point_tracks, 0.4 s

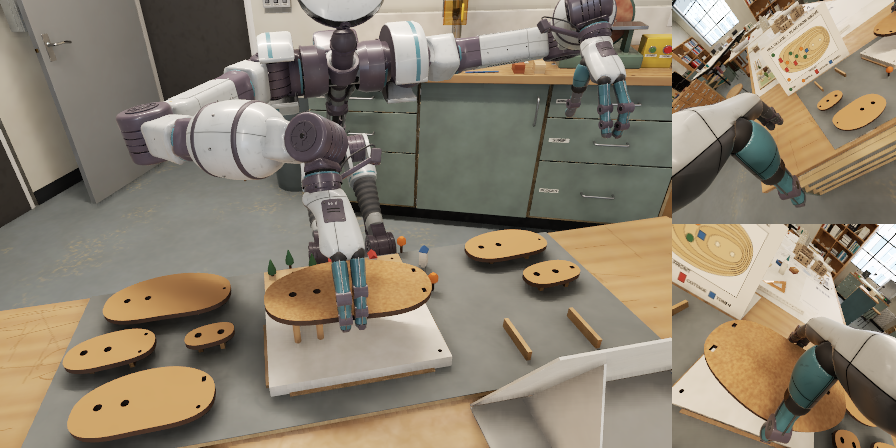R 19 109 767, 7 86 51, 13 49 -86, 119, tips 22 -26 145, 30 139 148, 6 138 150. L 561 -232 1014, 6 86 51, -15 -50 85, 119, tips 21 14 152, 30 -130 154, 6 -130 154. Base. Camera 1393, -6 -86 -51
0: (342.1, 226.8, 0.707)
1: (340.6, 264.4, 0.827)
2: (353.0, 316.0, 0.707)
3: (0.022, -0.026, 0.145)
4: (0.030, 0.139, 0.148)
5: (0.006, 0.138, 0.150)
10: (601.5, 62.1, 0.953)
11: (570.2, 109.4, 1.073)
12: (609.4, 128.4, 0.954)
13: (0.021, 0.014, 0.152)
14: (0.030, -0.130, 0.154)
15: (0.006, -0.130, 0.154)
base: (0.000, 0.000, 0.000)

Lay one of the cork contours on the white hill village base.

0: (341.3, 233.2, 0.711)
1: (339.7, 269.4, 0.832)
2: (351.9, 321.6, 0.713)
3: (0.020, -0.019, 0.147)
4: (0.030, 0.128, 0.152)
5: (0.007, 0.131, 0.152)
10: (601.8, 62.3, 0.953)
11: (570.5, 109.6, 1.073)
12: (609.8, 128.6, 0.955)
13: (0.021, 0.013, 0.152)
